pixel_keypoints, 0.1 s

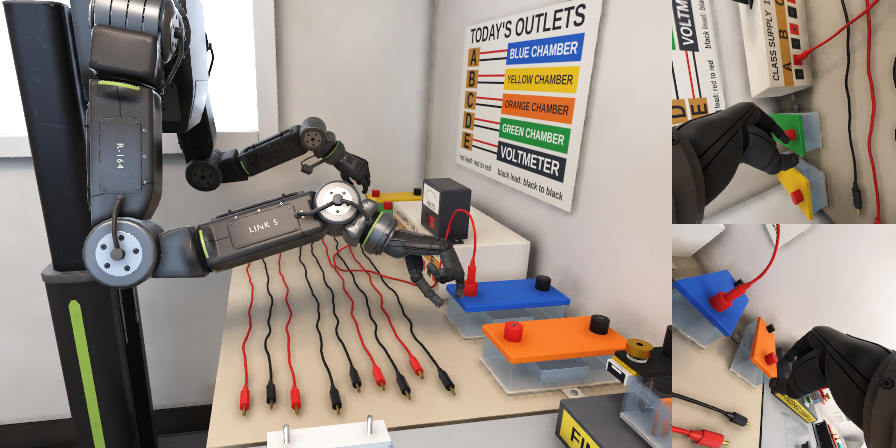R 160 102 673, 39 92 -7, 91 -40 -11, 9, tips 13 24 104, 13 55 105, 6 37 62, -8 34 55, -18 33 50. L 61 -93 1266, 22 55 81, -88 -25 40, 9, tips 13 -24 105, 13 -55 106, 6 -36 62, -8 -34 55, -18 -33 50. Base. Camera 410, 0 -95 -30

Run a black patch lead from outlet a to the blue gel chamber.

R578506518597628489619618492t500500500i500500500m500500500r500500500l500500500 L515412522515449523522451529t500500500i500500500m500500500r500500500l500500500 B500500500
